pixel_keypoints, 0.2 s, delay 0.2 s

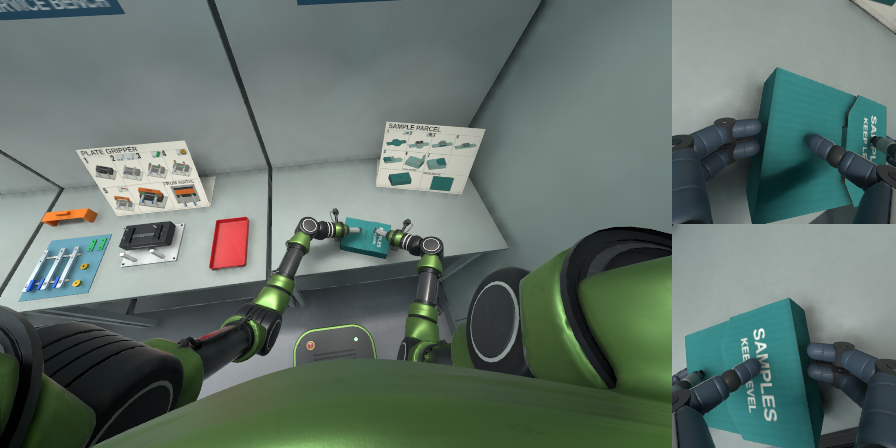R 206 54 944, -21 -2 98, 88 43 20, 44, tips 0 -31 129, 12 30 131, -12 30 131. L 53 32 961, 41 7 91, 91 -6 -41, 44, tips 0 31 129, 12 -30 131, -12 -31 131. Base. Camera 892, 0 -50 -87

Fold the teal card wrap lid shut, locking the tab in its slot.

R560522508542515510552523506t500501501i500500500m500498499 L501508501517509504506510498t500498500i500501500m500506499 B500500500
